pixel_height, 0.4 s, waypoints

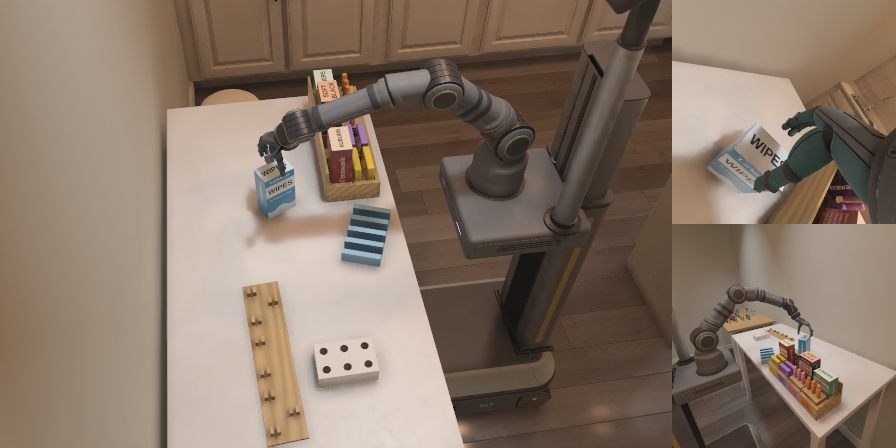R -148 1211 1230, 0 100 1, -59 -1 81, 74, tips 13 -4 104, 18 82 105, 3 82 106. Base. Camera 1373, 0 76 65, 100 -1 0

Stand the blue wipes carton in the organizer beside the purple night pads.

R273171130499501500499t500500500i500500500m500500500 B500500500
